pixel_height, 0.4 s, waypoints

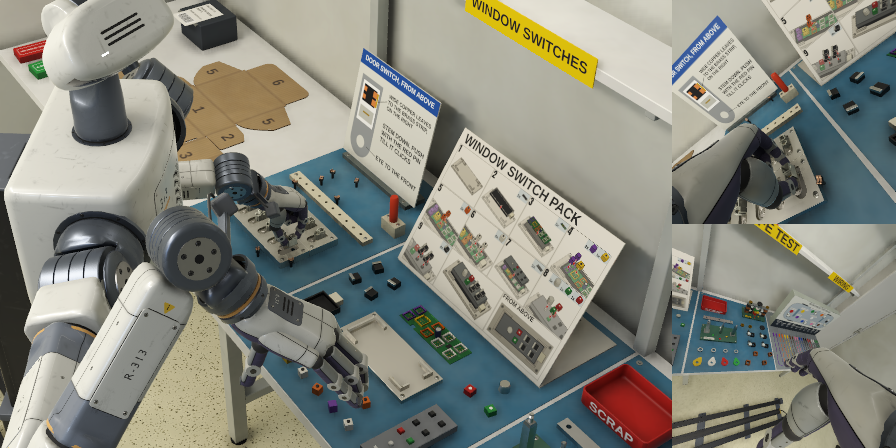R -36 847 783, 0 100 0, 100 0 -5, 96, tips 15 -12 123, 21 106 124, 4 106 125, -13 107 122, -28 104 102. L -90 1345 1630, 4 100 3, -80 5 -59, 8, tips 15 -31 124, 15 -62 126, 7 -44 67, -10 -41 59, -22 -41 54. Base. Camera 1392, 0 63 78, 100 0 0

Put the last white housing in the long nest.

R301379545 L289241034502501497492t501493498i501507498m500500500r500500500l500500500 B500500500
